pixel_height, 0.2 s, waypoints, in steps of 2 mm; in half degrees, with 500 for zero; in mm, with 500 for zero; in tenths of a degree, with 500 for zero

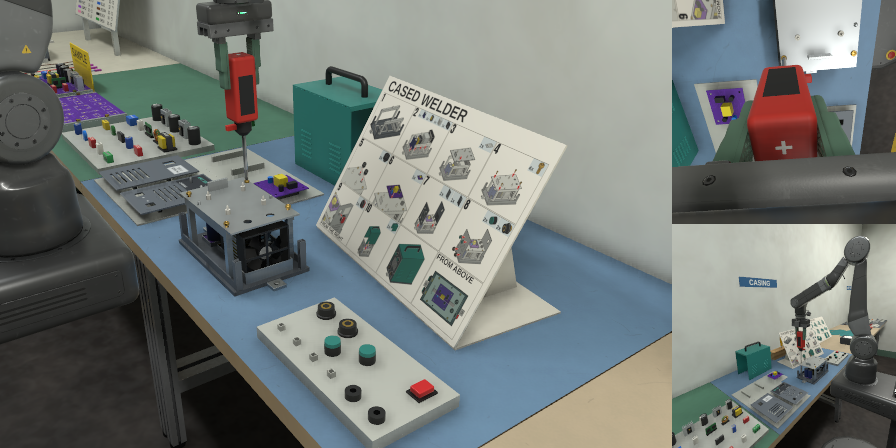R -158 257 1067, 0 100 0, -82 0 -58, 42. Base. Camera 1339, 0 44 90, 100 0 0

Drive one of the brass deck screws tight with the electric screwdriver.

R237070547500501501460
